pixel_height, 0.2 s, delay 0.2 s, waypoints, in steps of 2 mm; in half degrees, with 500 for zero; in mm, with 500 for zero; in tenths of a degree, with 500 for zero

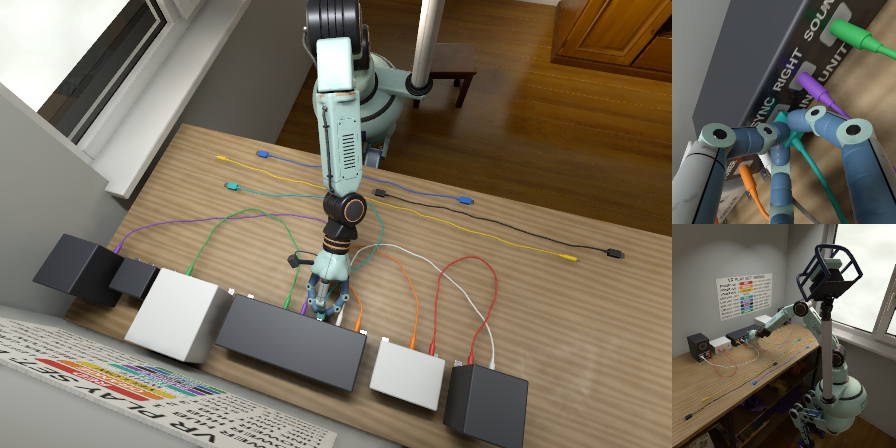R -79 820 152, -24 58 -78, 17 81 56, 5, tips 0 -3 140, 14 4 144, -14 4 144. Base. Camera 1649, -5 91 41, 100 6 0

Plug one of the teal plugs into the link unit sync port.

R319313414500501501514t500514490i467485474m533485475 B500500500
